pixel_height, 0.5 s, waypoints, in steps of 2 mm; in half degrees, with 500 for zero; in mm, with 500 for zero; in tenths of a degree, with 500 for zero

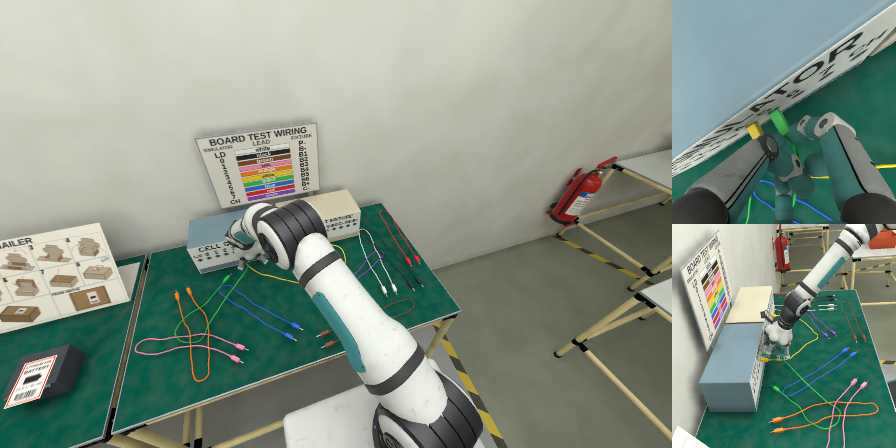R -329 792 691, -15 87 47, 29 50 -82, 39, tips 0 28 99, 10 7 140, 16 22 109, -16 22 108, -10 4 141. Base. Camera 1731, 0 68 73, 100 0 0

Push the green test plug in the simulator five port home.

R251250469501500500500t500500500i490491497m500500500r501500500l511494496 B500500500
